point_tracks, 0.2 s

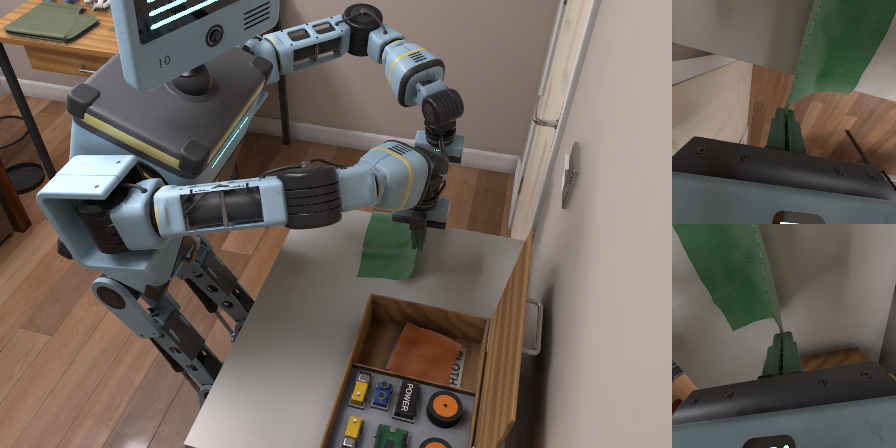R 179 41 1353, 3 72 69, 96 16 -21, 2. L 245 -115 1520, 5 67 74, -96 -16 21, 2. Base. Camera 1096, -2 -73 -69
0: (420.8, 200.7, 1.271)
1: (412.0, 241.1, 1.356)
2: (422.0, 242.8, 1.351)
10: (438.7, 137.9, 1.431)
11: (430.7, 175.2, 1.522)
12: (439.6, 176.5, 1.518)
base: (0.000, 0.000, 0.000)

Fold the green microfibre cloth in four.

0: (419.9, 200.5, 1.274)
1: (412.6, 241.3, 1.358)
2: (421.8, 242.5, 1.354)
10: (433.6, 137.8, 1.437)
11: (427.0, 175.6, 1.527)
12: (435.3, 176.5, 1.522)
